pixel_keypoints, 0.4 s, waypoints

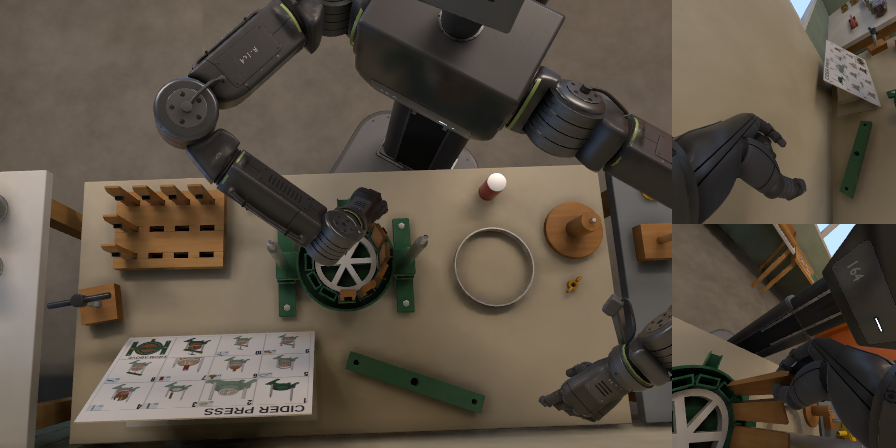R 57 -17 1106, 21 29 93, 40 -90 19, 7, tips 13 32 103, 19 52 103, 3 52 102, -8 33 56, -18 33 50. L 339 248 874, -8 27 96, 76 -60 24, 32, tips 13 -9 104, 13 -70 106, 5 -36 62, -9 -34 56, -18 -32 50. Base. Camera 2048, 0 -21 -98

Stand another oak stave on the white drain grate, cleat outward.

R516454502526492502530478501t500508497i500496499m500497499r500500499l500500500 L761740500732723501707759500t500500500m500500499r500500500l500500500 B500500500
